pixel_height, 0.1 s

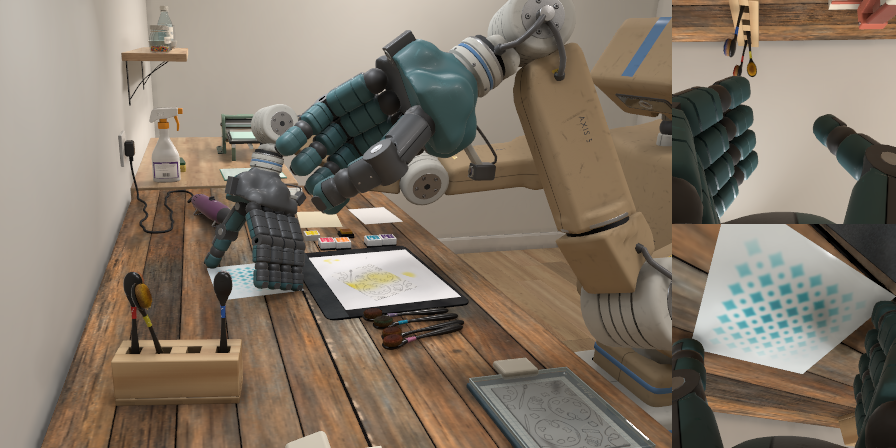R -156 402 989, -18 93 -31, 75 -8 -66, 156, tips 0 -97 180, 43 93 183, 14 93 183, -14 93 183, -43 93 183. L -6 139 593, -79 59 -18, 23 0 -97, 60, tips 0 44 180, 43 -42 183, 14 -42 183, -14 -42 183, -43 -42 183. Camera 433, 1 30 95, 100 -3 0

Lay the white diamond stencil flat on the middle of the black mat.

R245272016501500500491t500509501i500493500m500493500r500493500l500493500 L325177294500500500501t500500500i500500500m500500500r500500500l500500500
